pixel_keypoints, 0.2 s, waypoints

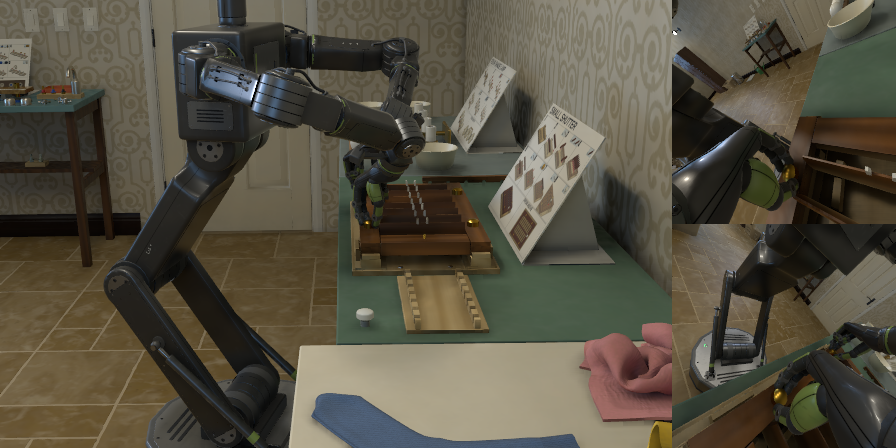R 71 -7 1766, 1 95 31, -52 -26 82, 17, tips 12 30 124, 24 62 125, 6 63 125, -10 40 62, -21 40 56. L 72 -84 2009, 1 95 30, 69 22 -69, 16, tips 17 -30 124, 24 -62 125, 6 -60 124, -10 -40 60, -21 -40 55. Base. Camera 588, -2 -95 -30

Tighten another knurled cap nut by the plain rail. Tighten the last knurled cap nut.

R531411499532496503531491497t507522492i497491497m499489495r500500497l501500499 L528374499530448502527445499t499481494i498511496m500506498r500500498l500499498 B500500500
